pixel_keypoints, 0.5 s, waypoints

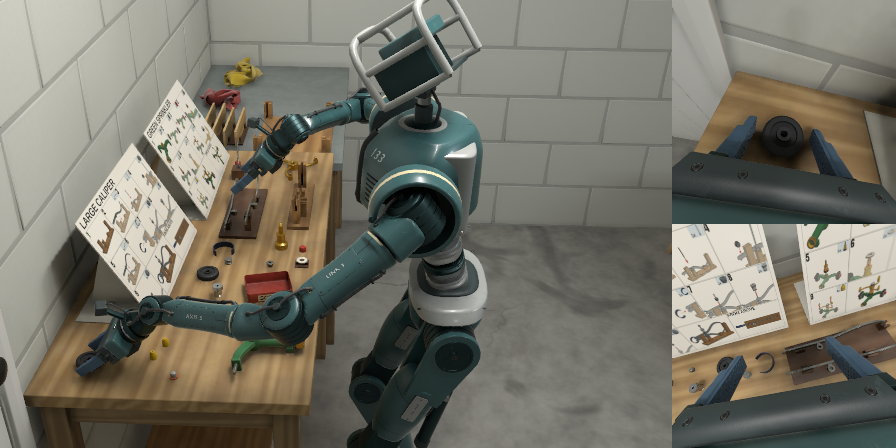R -248 -120 2038, -70 57 43, 12 -51 85, 110. L -528 285 1663, -78 52 35, 4 -51 86, 74. Base. Camera 1111, 1 -86 -51

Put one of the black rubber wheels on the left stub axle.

R435389500400448500410414500 L293659501259684494249713508
